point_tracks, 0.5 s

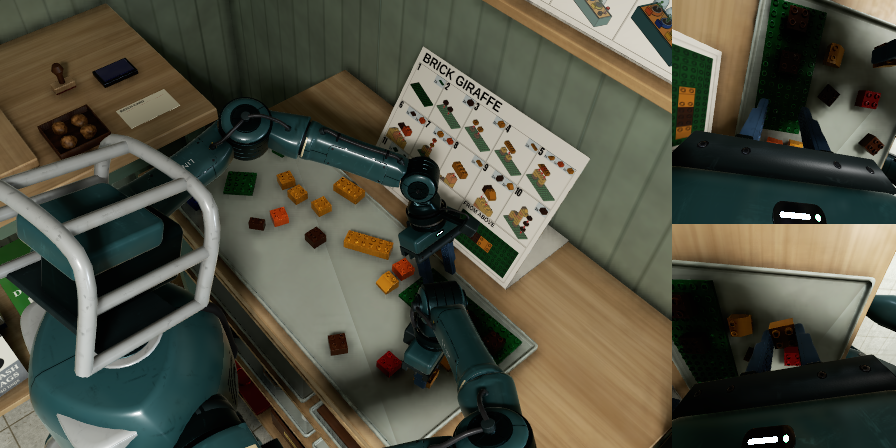R 153 250 1199, 0 64 76, -56 63 -54, 30. L 189 93 1294, 23 80 55, -76 50 -41, 43. Base. Camera 1140, -1 -64 -77
0: (433.4, 333.6, 1.108)
1: (432.8, 359.9, 1.213)
2: (418.2, 382.0, 1.186)
10: (427.7, 221.1, 1.228)
11: (426.0, 283.1, 1.282)
12: (450.4, 264.6, 1.307)
base: (0.000, 0.000, 0.000)

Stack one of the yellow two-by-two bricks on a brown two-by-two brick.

0: (481.7, 300.7, 1.132)
1: (474.7, 336.1, 1.228)
2: (467.5, 343.3, 1.219)
10: (377.0, 184.0, 1.293)
11: (375.1, 244.6, 1.346)
12: (400.6, 229.1, 1.370)
